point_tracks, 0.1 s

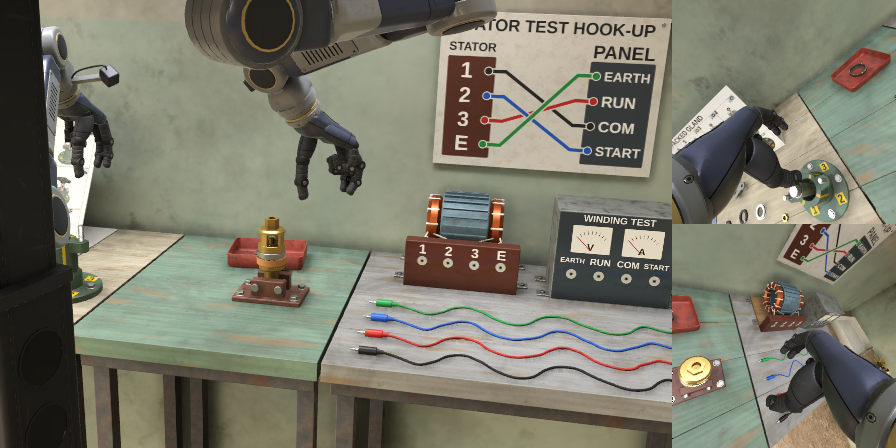R -16 -58 1336, -3 96 29, 83 -14 55, 70, tips 14 4 124, 24 89 125, 6 89 126, -10 40 66, -21 39 60. L -432 -104 1442, -3 96 28, -19 27 -94, 68, tips 15 -5 124, 24 -88 126, 6 -88 125, -10 -40 66, -22 -39 60. Base. Camera 548, 3 -96 -28
0: (326.8, 114.3, 1.301)
1: (301.5, 190.7, 1.312)
2: (347.6, 184.2, 1.361)
3: (0.014, 0.004, 0.124)
4: (0.024, 0.089, 0.125)
5: (0.006, 0.089, 0.126)
6: (-0.010, 0.040, 0.066)
7: (-0.021, 0.039, 0.060)
10: (86.4, 95.7, 1.408)
11: (78.0, 169.2, 1.401)
12: (101.7, 159.0, 1.484)
13: (0.015, -0.005, 0.124)
14: (0.024, -0.088, 0.126)
15: (0.006, -0.088, 0.125)
16: (-0.010, -0.040, 0.066)
17: (-0.022, -0.039, 0.060)
base: (0.000, 0.000, 0.000)

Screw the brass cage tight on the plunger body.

0: (338.7, 111.3, 1.286)
1: (313.8, 189.0, 1.293)
2: (357.4, 182.1, 1.348)
5: (0.006, 0.090, 0.126)
10: (86.3, 95.8, 1.409)
11: (78.0, 169.2, 1.401)
12: (101.6, 159.0, 1.484)
14: (0.024, -0.089, 0.125)
17: (-0.021, -0.039, 0.060)
